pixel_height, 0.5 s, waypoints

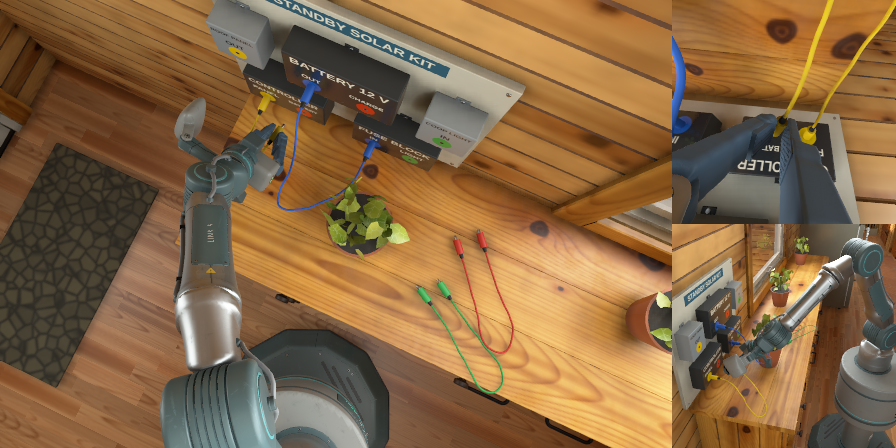R -127 1016 325, 30 73 62, -83 -13 55, 11. Base. Camera 1154, 0 99 14, 100 0 0

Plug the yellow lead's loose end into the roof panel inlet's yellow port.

R227105249490480496489 B500500500
